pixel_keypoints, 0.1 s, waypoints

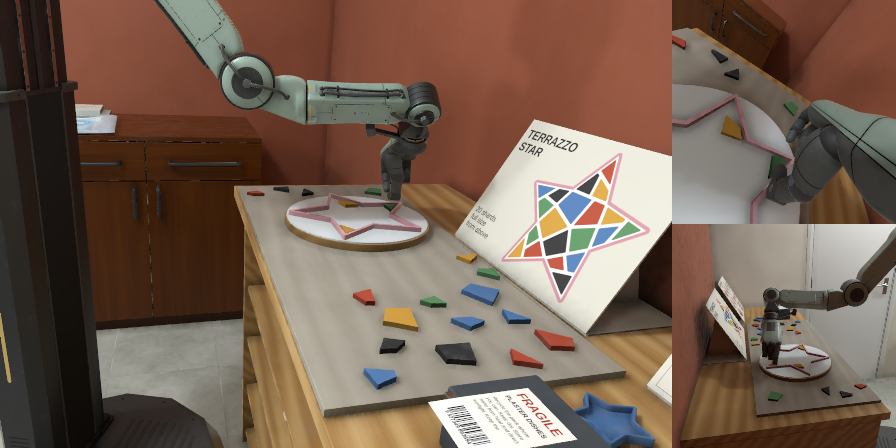R 126 -64 1253, -7 94 33, -8 -34 94, 26, tips 22 25 129, 22 87 130, 8 51 85, -13 49 75. Base. Camera 409, 7 -94 -34

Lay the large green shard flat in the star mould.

R557377515554456512549447517t500500500i500500500m500501503r500500503
